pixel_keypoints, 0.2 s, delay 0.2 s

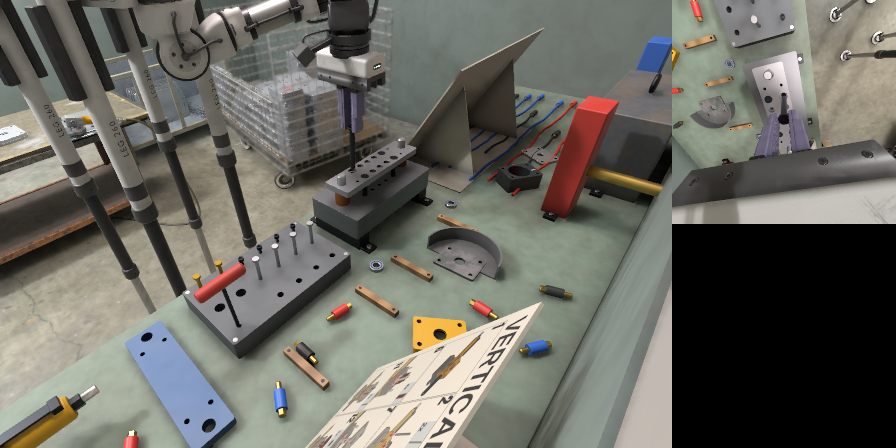R 29 -181 677, 6 78 62, -73 -39 56, 15. Base. Camera 1343, -5 -78 -62

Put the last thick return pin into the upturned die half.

R512250505520357506508351502 B500500500
